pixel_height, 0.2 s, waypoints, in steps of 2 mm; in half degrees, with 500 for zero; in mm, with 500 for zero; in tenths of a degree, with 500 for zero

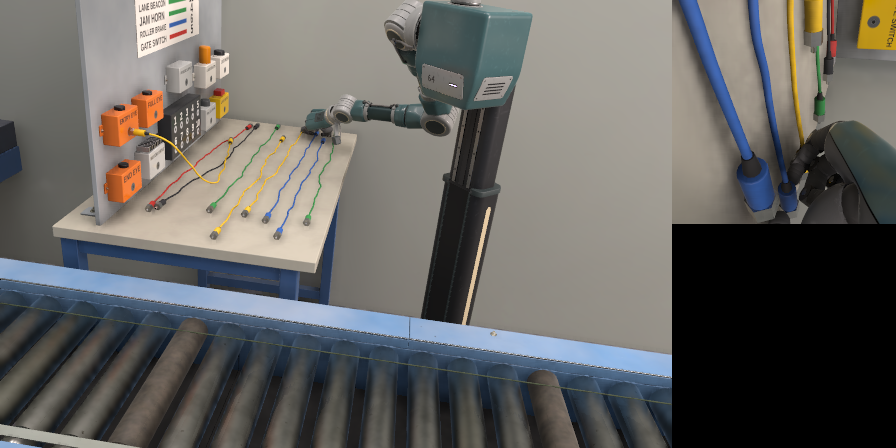R -8 633 2043, 10 65 75, -99 1 12, 12, tips 17 28 106, 18 66 108, 7 43 74, -10 41 66, -21 39 59. Base. Camera 1486, 4 43 90, 100 -9 0

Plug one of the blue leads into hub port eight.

R317133427499501501495t500505500i500496500m500500499r500500500l501500500
